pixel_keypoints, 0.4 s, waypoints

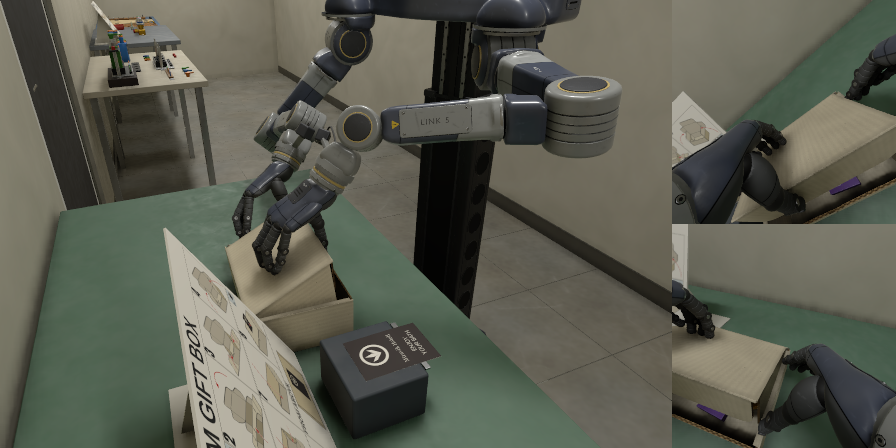R -128 14 950, 18 98 2, -95 18 -26, 88, tips 19 -4 126, 22 99 126, 4 98 126, -13 102 122, -28 101 104. L -70 53 806, 2 88 47, 94 -18 30, 79, tips 14 3 124, 21 -90 126, 4 -91 124, -12 -86 122, -27 -85 110. Base. Camera 1328, -2 -88 -48

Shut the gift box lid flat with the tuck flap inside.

R424427502458508501411521505t496508502i499498501m500500500r500499500l500500500 L461461513482552507437562510t501489501i500502500m500503501r500500500l499497498 B500500500
